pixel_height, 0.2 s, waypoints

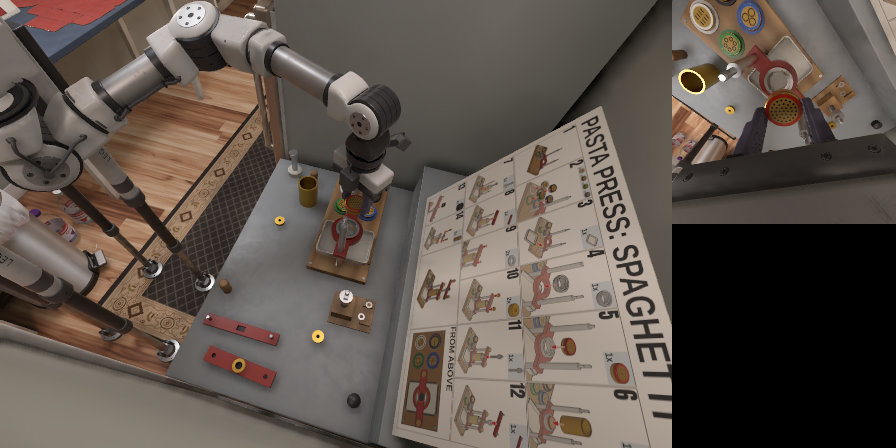R 74 523 398, 0 100 0, 69 1 -72, 45. Camera 753, 5 84 54, 100 -6 0

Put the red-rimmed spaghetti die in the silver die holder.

R351209184500500500485
